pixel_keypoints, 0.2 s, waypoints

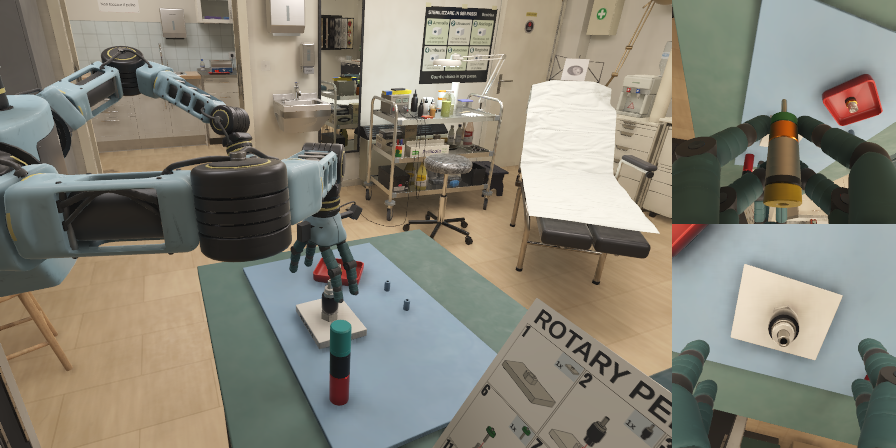R -26 99 793, -2 91 41, 67 32 -67, 112, tips 19 -66 131, 19 66 131, -19 66 131, -19 -66 131. L -166 -22 948, 32 95 2, 75 -27 61, 16, tips 19 16 130, 19 -16 131, -19 -6 129, -19 6 129. Base. Camera 1407, 2 -91 -41

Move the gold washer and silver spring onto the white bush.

R485484496467553493507590506t500512500i500488500m500487500r500512500 L408409500429482495422486505t500492497i500513496m500510495r500490496
